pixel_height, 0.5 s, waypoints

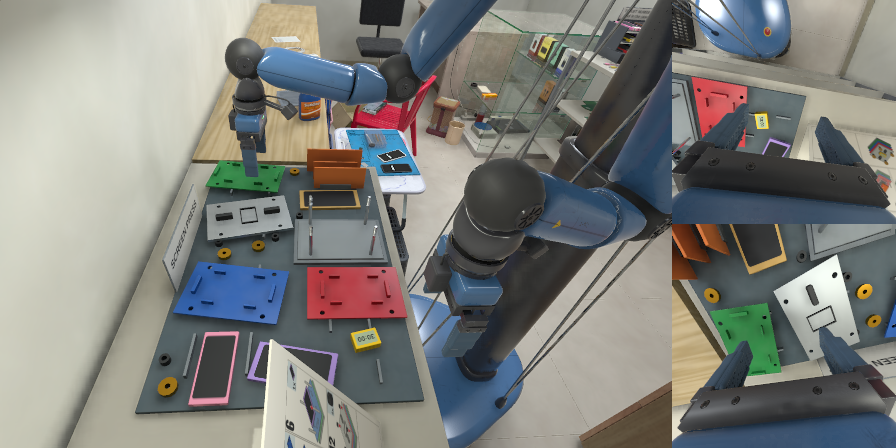R -160 455 710, 0 100 0, -2 0 -100, 94. L 185 431 283, 0 100 0, 6 0 -100, 94. Base. Camera 593, 4 68 74, 100 -6 0

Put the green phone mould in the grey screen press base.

R260162069500504500500 L442315161 B500500500
